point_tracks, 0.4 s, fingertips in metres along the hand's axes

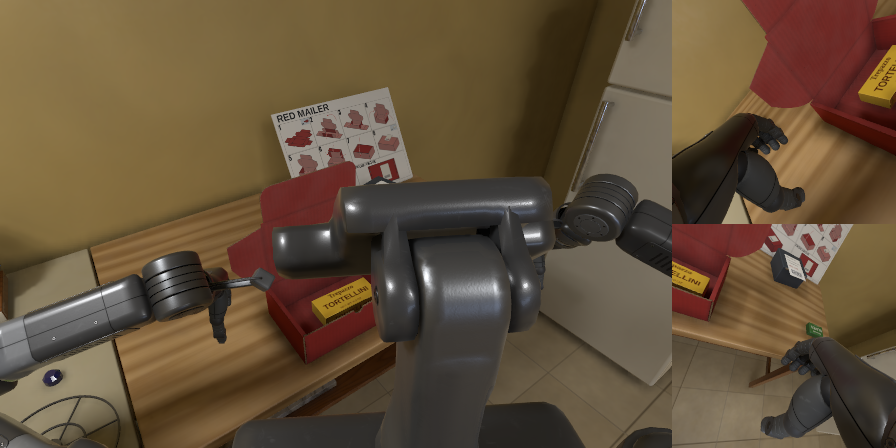R 329 95 738, 3 86 51, -20 -50 84, 74, tips 15 2 124, 22 91 125, 4 91 125, -13 92 122, -27 92 108. L -196 162 705, 0 78 63, 16 62 -77, 61, tips 15 -9 125, 21 -85 125, 4 -85 125, -13 -86 121, -28 -88 109. Base. Camera 1496, -2 -82 -57
0: (531.1, 218.3, 0.676)
1: (532.6, 292.3, 0.698)
2: (502.6, 260.8, 0.777)
3 thumb: (0.015, 0.002, 0.124)
4 index: (0.022, 0.091, 0.125)
5 middle: (0.004, 0.091, 0.125)
6 ring: (-0.013, 0.092, 0.122)
7 little: (-0.027, 0.092, 0.108)
10: (207.9, 267.1, 0.629)
11: (220.3, 336.1, 0.673)
12: (222.6, 298.6, 0.736)
13 thumb: (0.015, -0.009, 0.125)
14 index: (0.021, -0.085, 0.125)
15 middle: (0.004, -0.085, 0.125)
16 ring: (-0.013, -0.086, 0.121)
17 little: (-0.028, -0.088, 0.109)
base: (0.000, 0.000, 0.000)

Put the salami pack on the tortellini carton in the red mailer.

0: (531.6, 218.5, 0.675)
1: (533.2, 292.6, 0.697)
2: (502.9, 260.9, 0.776)
4 index: (0.021, 0.091, 0.125)
7 little: (-0.028, 0.094, 0.108)
10: (172.0, 258.3, 0.652)
11: (180.9, 325.9, 0.695)
12: (199.5, 290.2, 0.758)
13 thumb: (0.015, -0.009, 0.124)
15 middle: (0.004, -0.084, 0.125)
